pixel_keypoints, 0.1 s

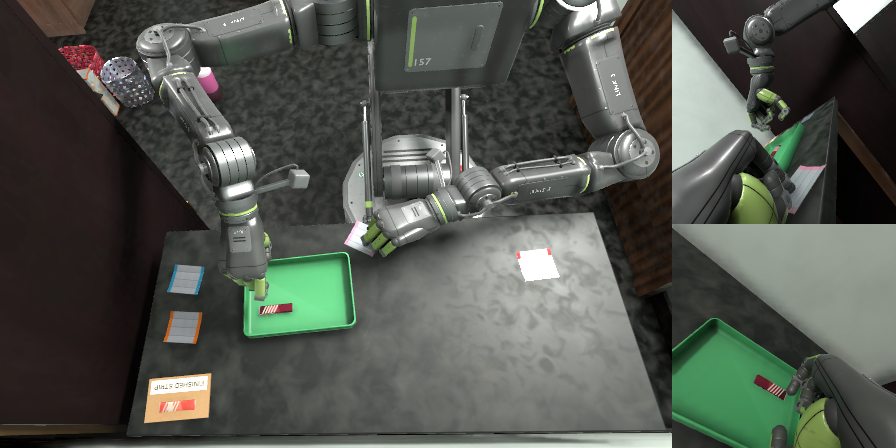R -124 89 723, 9 45 89, 1 89 -45, 22, tips 16 21 106, 17 73 107, 6 44 74, -10 40 66, -21 39 60. L 63 35 787, -50 56 66, 80 1 60, 0, tips 21 -44 80, 17 -47 124, 6 -43 74, -10 -40 67, -22 -39 60. Base. Camera 1512, -9 -44 -89

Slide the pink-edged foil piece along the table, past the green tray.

R425531499443552501442589497t500500500i500499500m500500500r500500500l500500500 L578474504545529503537531502t500499500i501505498m500500500r500500500l500500500 B500500500
